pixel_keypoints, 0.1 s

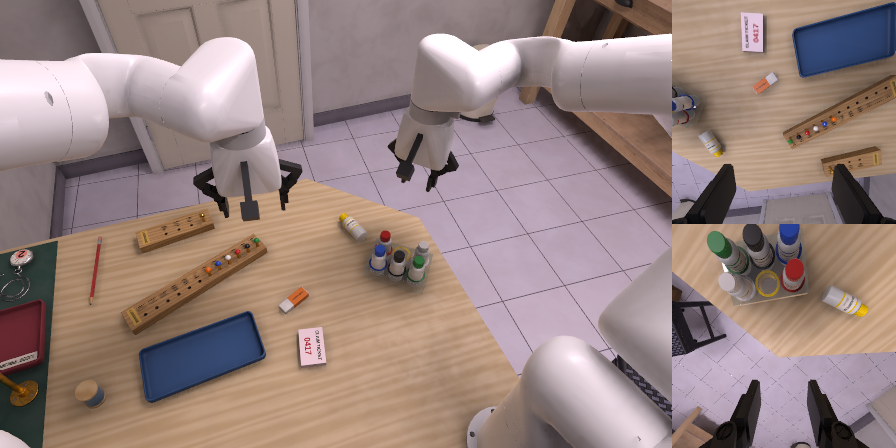R 170 -100 896, 1 66 75, -87 -36 33, 47. L -140 -35 752, 0 65 76, -98 13 -12, 89. Camera 1625, 0 -65 -76

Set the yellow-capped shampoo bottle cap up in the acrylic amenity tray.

R563356509568442499547415516 L407388500
